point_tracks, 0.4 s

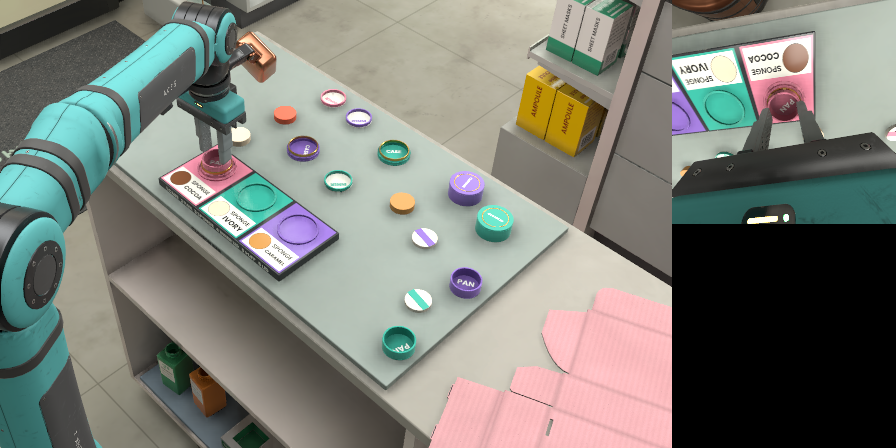R -200 -124 1431, -2 70 72, -77 -47 44, 35. Base. Camera 1014, 2 -70 -72
0: (208.2, 89.5, 1.345)
1: (226.2, 155.4, 1.419)
2: (202.6, 140.9, 1.443)
base: (0.000, 0.000, 0.000)

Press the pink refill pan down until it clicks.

0: (209.1, 97.1, 1.355)
1: (227.0, 162.1, 1.429)
2: (203.5, 147.6, 1.453)
